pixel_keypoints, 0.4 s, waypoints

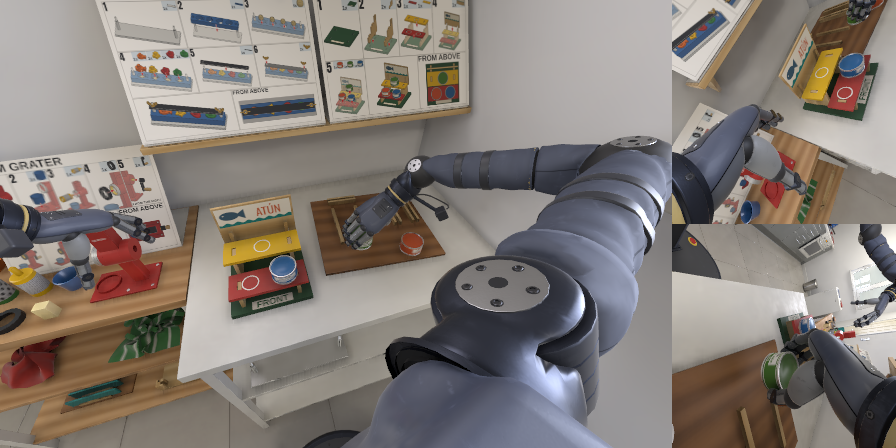R 71 34 683, -31 45 84, -68 51 -53, 59, tips 15 10 124, 21 84 126, 4 84 125, -12 79 122, -27 80 109. L -407 65 480, 0 72 69, -39 64 -66, 96, tips 15 12 123, 21 -106 124, 4 -106 125, -13 -107 122, -28 -104 102. Base. Head -45 44. Camera 593, 0 -72 -70

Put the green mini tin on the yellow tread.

R486468411480497419463519422t500512499i500492500m500496500r500499500l500500500 L240478499 B500500500
